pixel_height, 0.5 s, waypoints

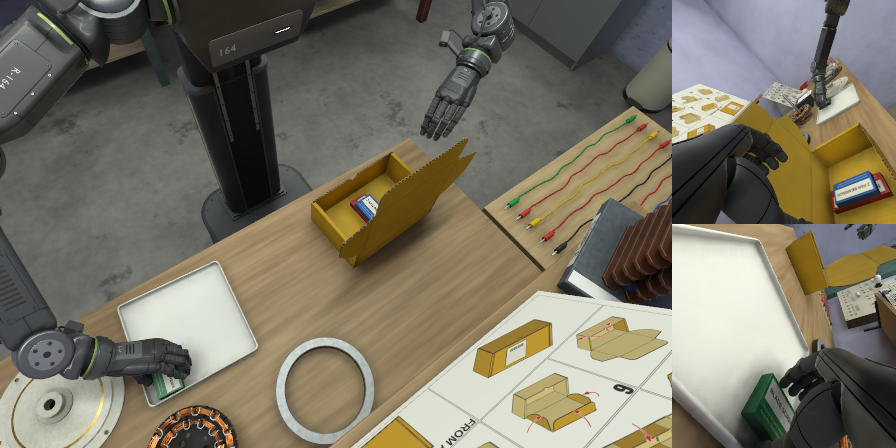R -264 760 96, 25 91 -34, 89 -8 45, 55, tips 11 6 104, 18 73 105, 3 74 105, -10 74 102, -23 72 92. L 227 560 535, -20 93 -31, 50 37 78, 62, tips 13 -2 104, 17 -76 105, 4 -77 105, -10 -77 102, -23 -78 90. Base. Camera 778, 5 88 48, 100 -6 0

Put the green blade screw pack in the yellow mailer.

R164371017500500500474t501507500i500490500m500490500r500490500l499499499 L431124218500500500501i500500500m500500500r500500500l500500500 B500500500
